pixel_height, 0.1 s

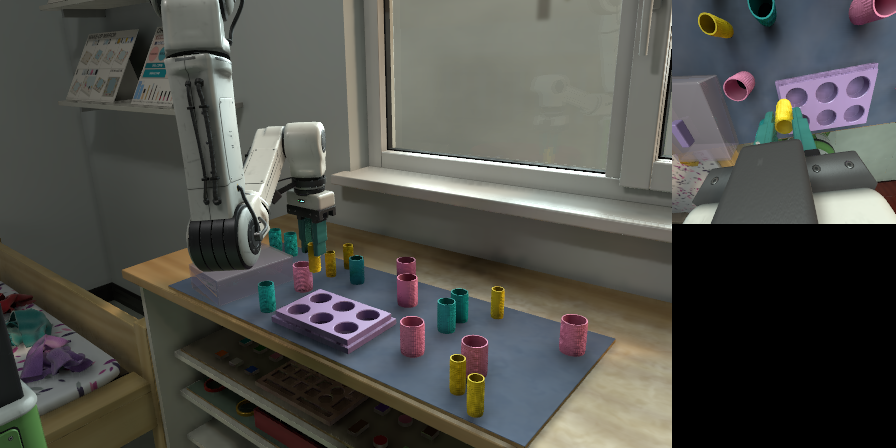R -68 412 1117, 0 100 0, 74 0 -67, 25. Base. Camera 549, -2 31 95, 100 5 0

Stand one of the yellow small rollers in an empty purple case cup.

R317260116500500500496
